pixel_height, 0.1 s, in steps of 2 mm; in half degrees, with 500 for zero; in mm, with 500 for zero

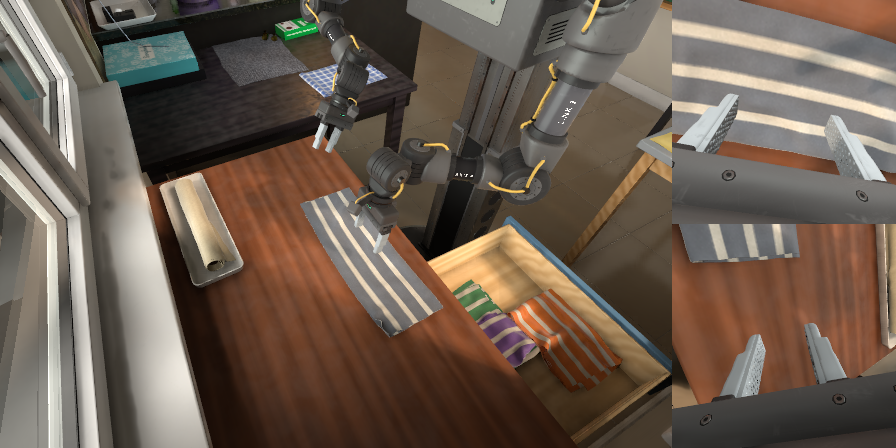R -45 696 906, -42 80 -43, -72 -58 -39, 40. L 74 739 598, -16 98 -8, -46 0 89, 85. Camera 1606, -1 76 65, 100 1 0

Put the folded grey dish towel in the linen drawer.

R322145455 L367236430500500500500
